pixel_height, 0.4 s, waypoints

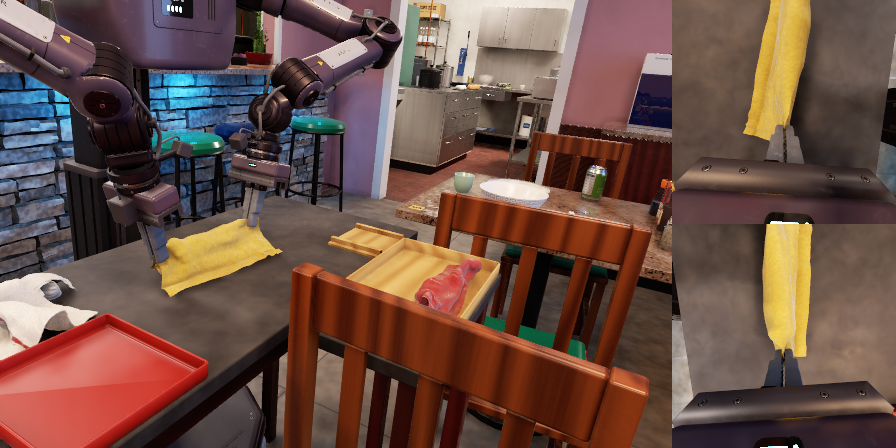R -256 317 711, 13 97 22, 86 0 -51, 3. L -144 319 900, -13 97 -22, -86 0 51, 2. Base. Camera 379, 3 33 94, 100 -8 0

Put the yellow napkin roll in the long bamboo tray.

R172229102501500500501 L261200101499501500501 B500500500
